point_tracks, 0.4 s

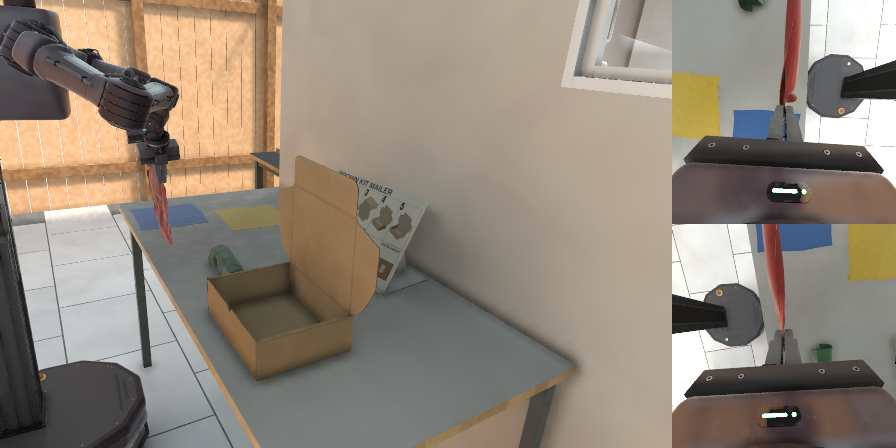R -532 -139 1456, -14 75 64, 88 -20 43, 3. L -634 -211 1632, 18 98 8, -88 20 -43, 2. Base. Camera 1461, 6 -94 -34
0: (156.8, 143.5, 1.380)
1: (156.9, 178.0, 1.452)
2: (164.7, 176.8, 1.461)
10: (142.0, 126.3, 1.622)
11: (146.1, 161.8, 1.627)
12: (152.9, 160.8, 1.637)
base: (0.000, 0.000, 0.000)

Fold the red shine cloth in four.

0: (153.4, 145.2, 1.378)
1: (153.5, 179.6, 1.450)
2: (162.1, 178.2, 1.460)
10: (139.1, 127.4, 1.621)
11: (143.8, 162.9, 1.628)
12: (150.0, 162.0, 1.637)
